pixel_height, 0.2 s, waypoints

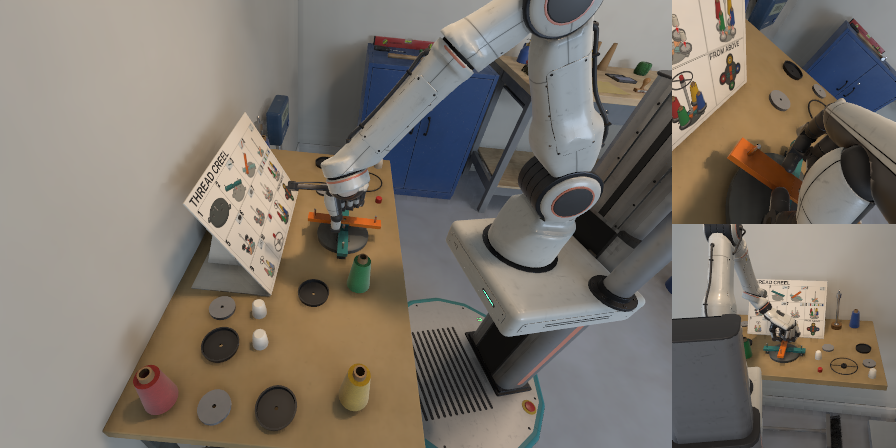R 48 615 702, 5 100 1, 6 -2 100, 11, tips 25 43 154, 26 86 156, 9 64 89, -14 60 80, -31 59 73. Base. Camera 666, 5 66 75, 100 -8 0

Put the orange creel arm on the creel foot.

R335221046500500499489t502516493i503484492m500499500r500500500l501500501 B500500500
